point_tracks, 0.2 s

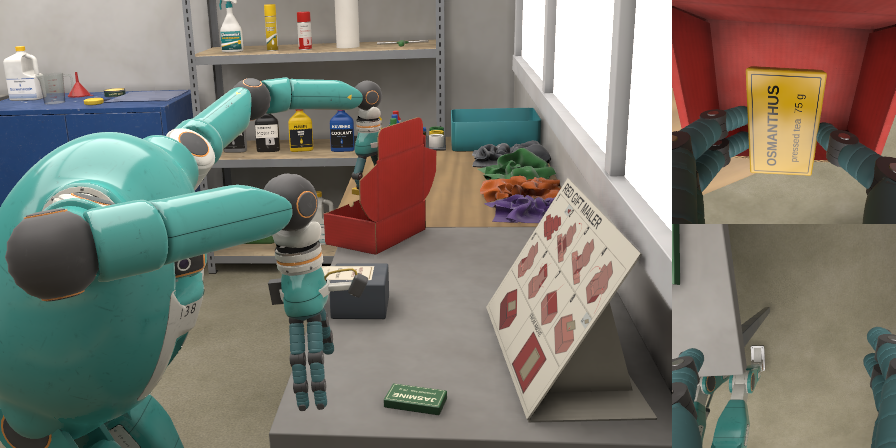R -22 194 1077, 16 95 28, -13 30 -94, 126, tips 0 -75 145, 12 74 147, -12 74 147. L 88 -92 2045, 5 95 31, -61 27 -75, 49, tips 0 33 145, 12 -34 147, -12 -34 146. Base. Camera 1463, -4 -95 -30
0: (303.6, 285.5, 1.043)
1: (326.3, 344.1, 1.146)
2: (310.2, 396.2, 1.008)
3: (0.000, -0.075, 0.145)
4: (0.012, 0.074, 0.147)
5: (-0.012, 0.074, 0.147)
10: (368.0, 140.4, 2.008)
11: (361.8, 190.2, 2.019)
12: (377.5, 183.6, 2.071)
13: (0.000, 0.033, 0.145)
14: (0.012, -0.034, 0.147)
15: (-0.012, -0.034, 0.146)
base: (0.000, 0.000, 0.000)

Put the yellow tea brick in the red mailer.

0: (303.5, 285.8, 1.043)
1: (326.2, 344.4, 1.146)
2: (310.1, 396.5, 1.008)
3: (0.000, -0.075, 0.146)
10: (368.1, 143.6, 2.010)
11: (363.5, 192.6, 2.026)
12: (375.9, 187.4, 2.067)
13: (0.000, 0.017, 0.141)
14: (0.012, -0.019, 0.144)
15: (-0.012, -0.019, 0.143)
